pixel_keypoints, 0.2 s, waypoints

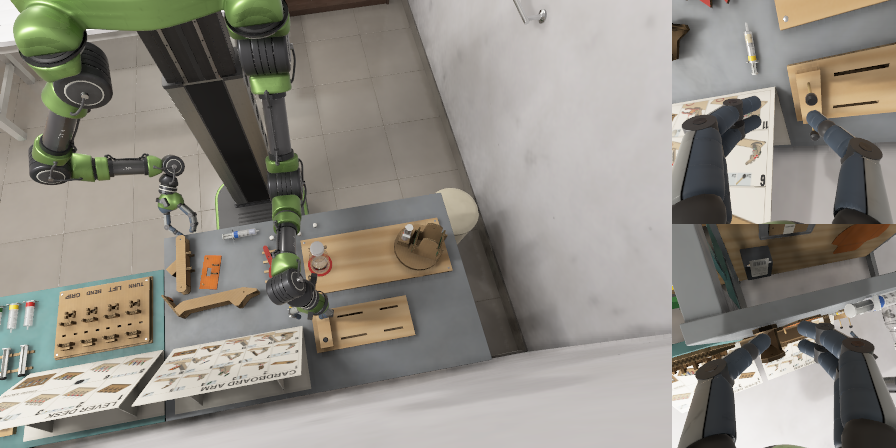R -534 25 1366, 45 89 9, 89 -45 -6, 30, tips 0 -24 145, 12 23 147, -12 23 147. L -76 268 1140, -10 46 88, 99 16 3, 50, tips 0 34 146, 12 -33 147, -12 -33 146. Base. Camera 2096, -1 -37 -93

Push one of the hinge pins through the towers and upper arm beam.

R334464500345513500355505500t500500500i500500500m500500500 L480622491491638492472627501t500500500i500500500m500500500 B500500500
